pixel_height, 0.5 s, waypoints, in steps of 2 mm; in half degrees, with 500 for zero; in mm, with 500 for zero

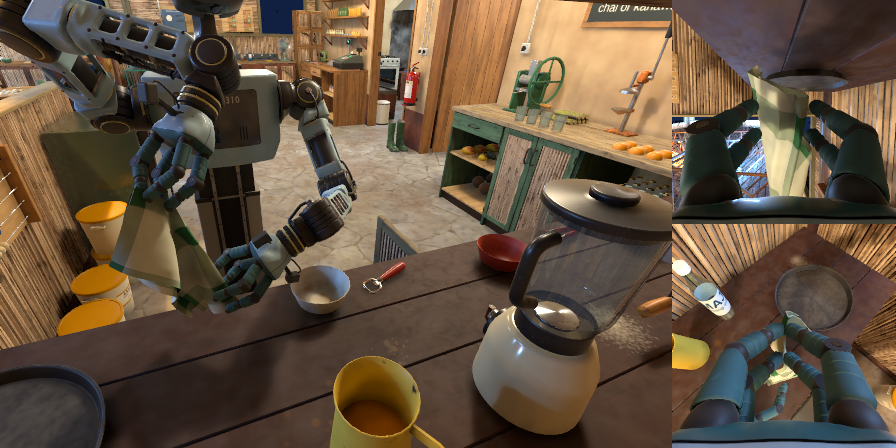R -249 208 434, -29 71 -65, -92 0 40, 0, tips 19 -7 132, 19 8 132, -19 6 132, -19 -8 132. L -197 408 467, -80 42 -43, 48 0 -88, 51, tips 18 34 131, 19 -34 131, -19 -34 131, -19 34 131. Camera 1400, 1 50 87, 100 -2 0

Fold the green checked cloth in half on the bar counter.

R158194596501500499501t499533476i500456462m500457461r500544461 L221288496500500500484t500491500i500508500m500509500r500492500
